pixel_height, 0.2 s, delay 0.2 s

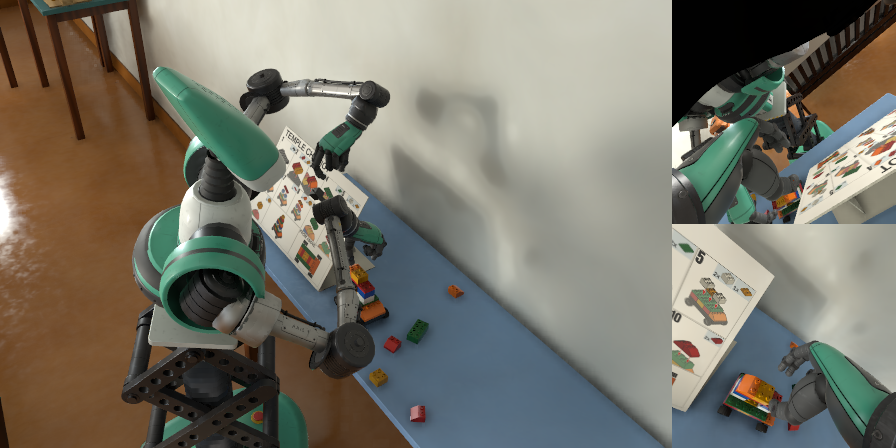R 94 1109 1246, 0 100 -1, 87 0 49, 44, tips 15 17 124, 23 76 126, 6 76 125, -10 39 65, -21 39 59. L 13 951 1397, -1 100 -1, 87 1 50, 42, tips 15 -18 124, 23 -74 125, 6 -75 125, -10 -40 66, -22 -39 60. Base. Camera 1285, 2 63 78, 100 -3 0

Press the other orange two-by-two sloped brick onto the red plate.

R361256176t500500500i500500500m500500500r500501501l500500500 L330169334500500500501t500501500m500500500r500500500l501499500 B484527426
